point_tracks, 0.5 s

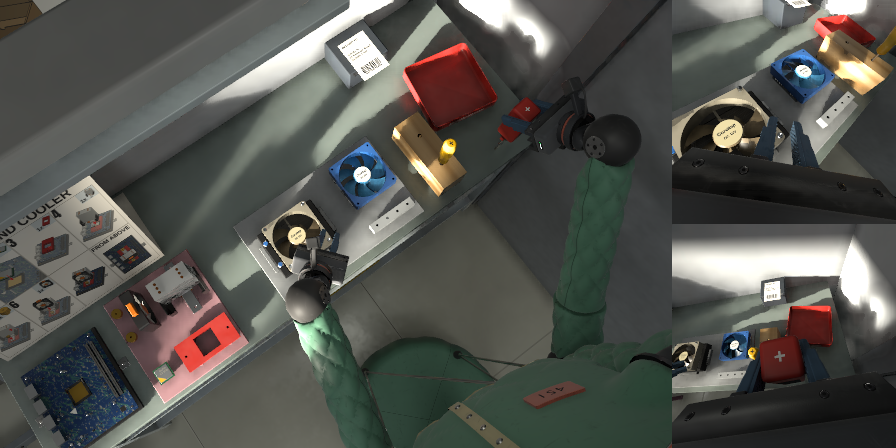R 355 -218 1103, -50 -38 77, 74 -65 16, 42. L -15 30 1264, 19 -57 80, 97 25 -5, 20. Base. Camera 2135, 0 -23 -97
0: (567.1, 126.8, 1.010)
1: (505.6, 121.4, 1.098)
2: (527.4, 101.7, 1.108)
10: (316.8, 270.8, 1.169)
11: (337.1, 238.6, 1.263)
12: (319.7, 234.1, 1.265)
base: (0.000, 0.000, 0.000)

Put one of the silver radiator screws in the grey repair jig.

0: (566.7, 127.4, 1.009)
1: (507.0, 120.2, 1.097)
2: (525.2, 103.8, 1.106)
10: (316.0, 271.7, 1.169)
11: (336.4, 239.5, 1.263)
12: (319.0, 235.0, 1.265)
